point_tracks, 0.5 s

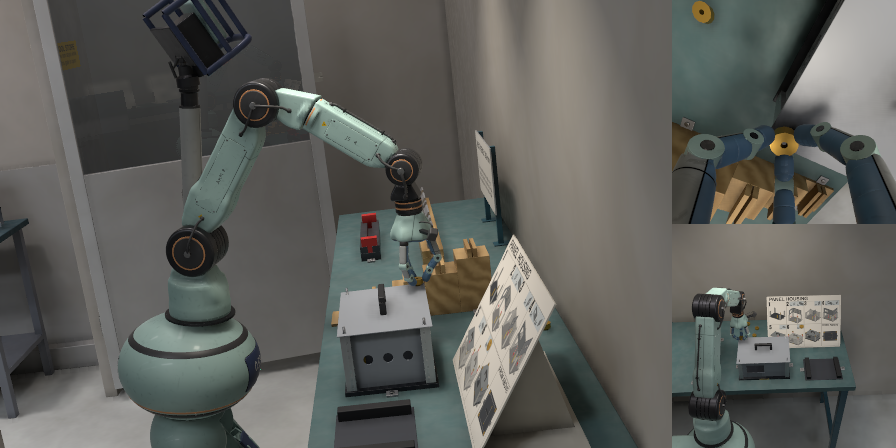R 181 118 1992, 13 96 24, -99 11 10, 20, tips 0 -18 146, 16 10 146, -15 9 147. Base. Camera 1636, -13 -96 -24
0: (410.0, 224.1, 1.963)
1: (424.9, 274.7, 1.990)
2: (407.0, 276.6, 1.994)
3: (0.000, -0.018, 0.146)
4: (0.016, 0.010, 0.146)
5: (-0.015, 0.009, 0.147)
base: (0.000, 0.000, 0.000)

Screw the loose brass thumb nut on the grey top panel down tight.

0: (410.0, 223.7, 1.963)
1: (428.4, 273.9, 1.990)
2: (403.7, 276.5, 1.995)
3: (0.000, -0.026, 0.146)
4: (0.022, 0.013, 0.147)
5: (-0.022, 0.013, 0.147)
